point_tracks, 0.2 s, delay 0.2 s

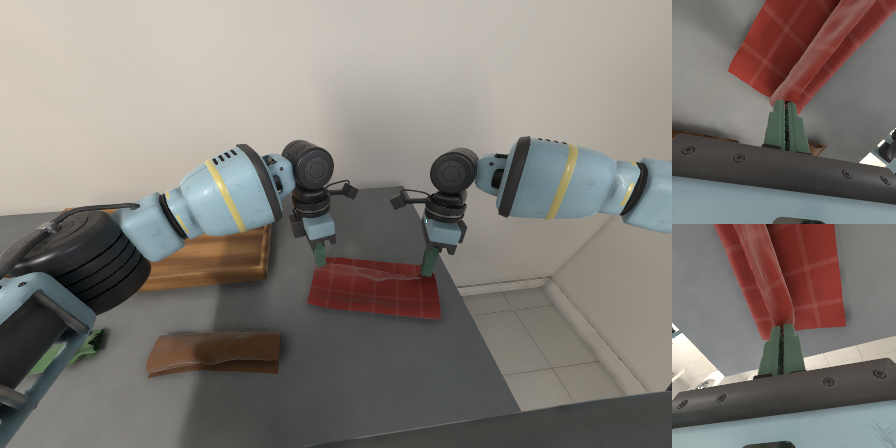R 189 93 528, -7 89 45, 19 -43 88, 3. L -34 74 535, 7 83 55, 33 50 -80, 2. Base. Head -7 45. Camera 510, 0 -71 -70
0: (440.8, 215.5, 0.473)
1: (426.3, 270.6, 0.518)
2: (425.0, 264.3, 0.538)
10: (312.2, 208.9, 0.470)
11: (320.4, 261.1, 0.527)
12: (317.6, 254.9, 0.544)
base: (0.000, 0.000, 0.000)
head: (-0.120, 0.779)

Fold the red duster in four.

0: (436.4, 214.1, 0.520)
1: (422.1, 267.9, 0.548)
2: (421.5, 263.2, 0.570)
10: (311.9, 208.0, 0.514)
11: (322.7, 257.8, 0.564)
12: (318.9, 252.7, 0.582)
head: (-0.118, 0.779)
